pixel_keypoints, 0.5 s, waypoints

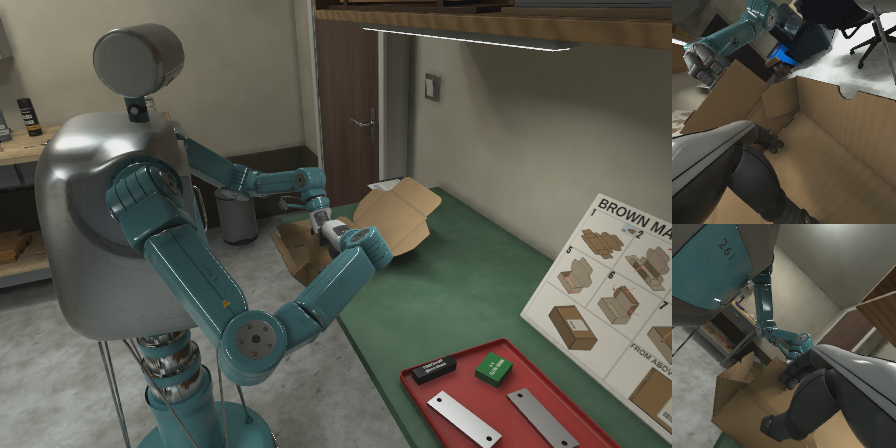R -15 68 1030, -15 53 84, -32 -82 47, 50, tips 15 15 125, 21 79 125, 3 80 125. L -23 98 1196, 14 87 46, -33 -40 85, 96, tips 16 11 122, 21 -105 124, 4 -107 125. Base. Camera 1496, -5 -89 -46

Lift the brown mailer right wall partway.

R505563431500609450494568443t499499499i500500500m501499501 L484500502484543503498574504t501496501i500500501m500497500 B500500500
